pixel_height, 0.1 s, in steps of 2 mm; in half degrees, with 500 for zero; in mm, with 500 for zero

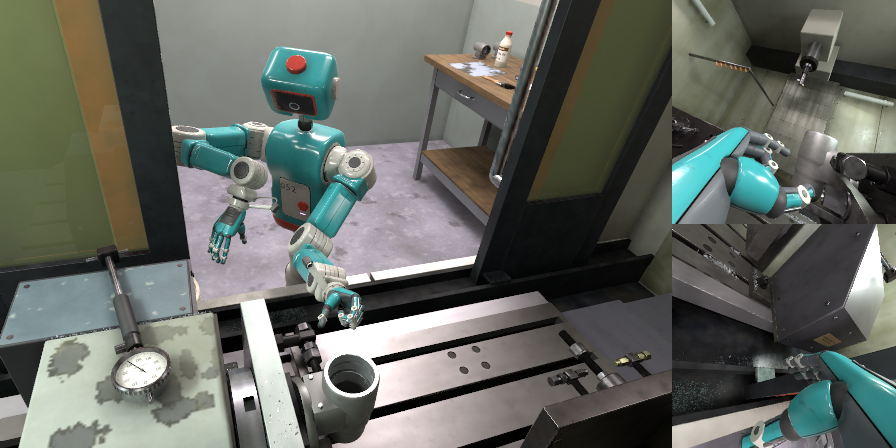R -171 588 735, 0 100 0, -45 0 -89, 63, tips 10 -8 81, 14 69 82, 3 70 83, -8 70 80, -19 69 68. L 36 501 468, -35 -7 -93, -85 45 28, 21, tips 10 -9 82, 10 -51 83, 4 -28 48, -7 -27 43, -15 -27 38. Camera 1568, 4 57 82, 100 -7 0

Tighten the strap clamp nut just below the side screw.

R232249490500500500500 L336326532512514540500t500500500i501500500m500500500r500500500l500500500
